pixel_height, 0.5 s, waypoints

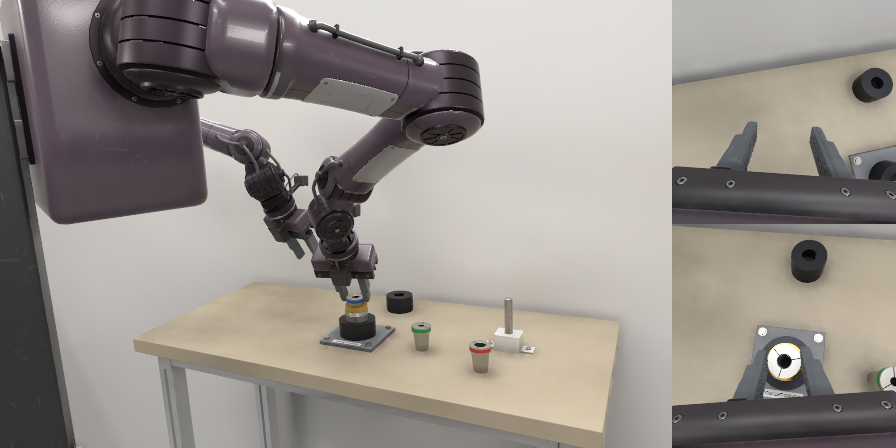R 14 344 1035, 17 84 52, 95 0 -30, 34. L -81 305 1218, 36 86 36, 71 0 -71, 56. Base. Camera 434, -1 19 98, 100 7 0

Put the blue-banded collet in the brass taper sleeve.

R354296084500500500514 L308253130501500499500 B500500500
